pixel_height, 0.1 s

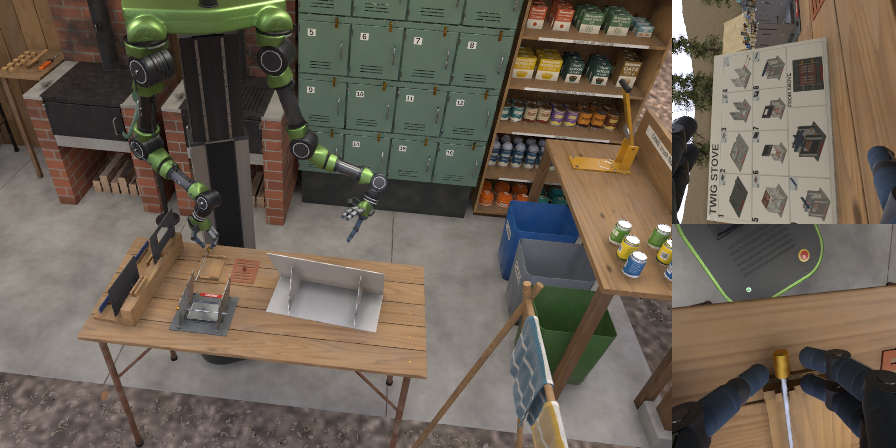R -469 1516 1674, 17 98 -2, 98 -17 -10, 23, tips 0 -20 146, 12 20 146, -12 20 146. L 110 1406 1678, -60 24 -76, 15 97 19, 126, tips 0 75 145, 12 -74 147, -12 -74 147. Base. Camera 1565, 3 64 77, 100 -4 0

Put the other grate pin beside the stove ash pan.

R207247032500500500492t500505500i500495500m500495500 L347227159 B500500500
